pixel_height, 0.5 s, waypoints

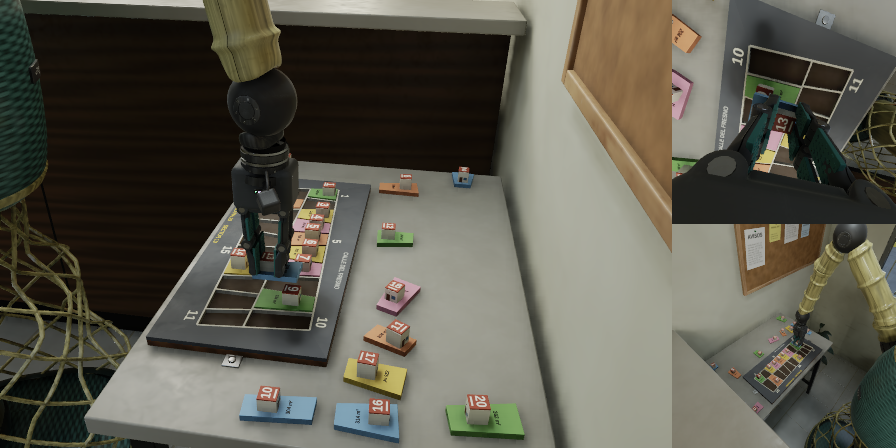R -91 455 711, -1 100 0, -99 -1 14, 23. Base. Camera 541, 1 49 87, 100 -1 0

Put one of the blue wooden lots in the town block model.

R232261056501501501477 B500500500
